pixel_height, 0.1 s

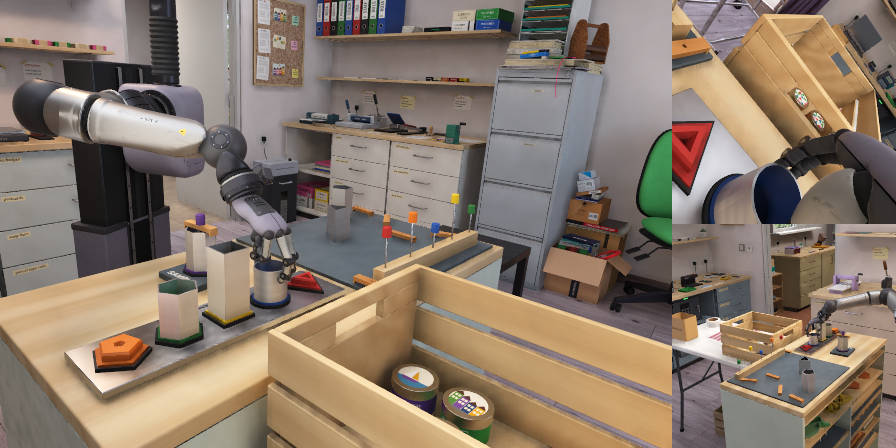R -86 275 667, 0 100 0, 75 0 -66, 48, tips 13 8 104, 20 69 105, 5 69 105, -8 36 47. Base. Camera 340, 1 28 96, 100 -5 0

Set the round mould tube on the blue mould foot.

R270269063500500500499t500501500i500500500m500500500r500500500 B500500500
